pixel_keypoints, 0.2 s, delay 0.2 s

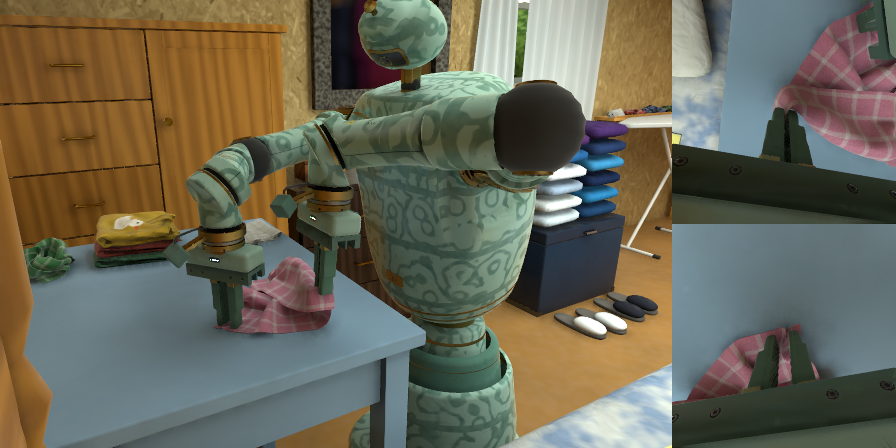R -166 147 779, 1 95 30, -92 -11 38, 13. L -19 93 755, -6 97 25, -50 -25 83, 3. Base. Camera 1204, -1 -95 -30

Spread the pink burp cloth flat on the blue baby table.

R388534501401644502387639499 L491475500482584502491594497 B500500500
